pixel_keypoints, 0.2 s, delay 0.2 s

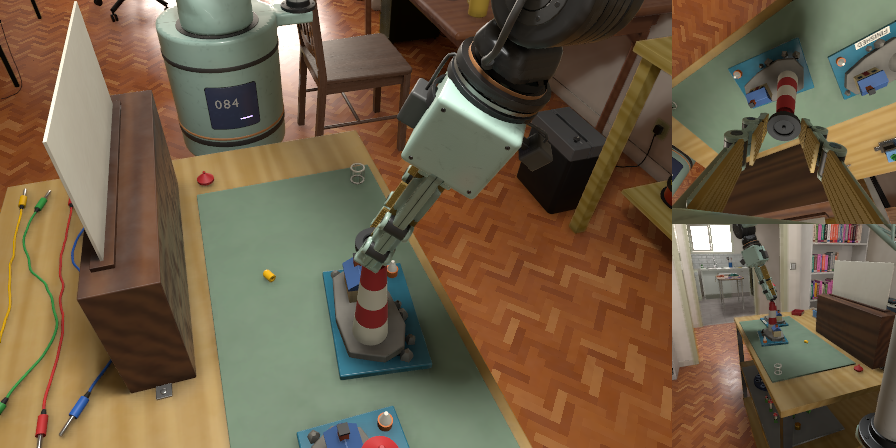R 57 16 635, -35 57 74, -37 64 -67, 50. Camera 696, 0 -72 -69

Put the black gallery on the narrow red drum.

R591431504553495501536548507
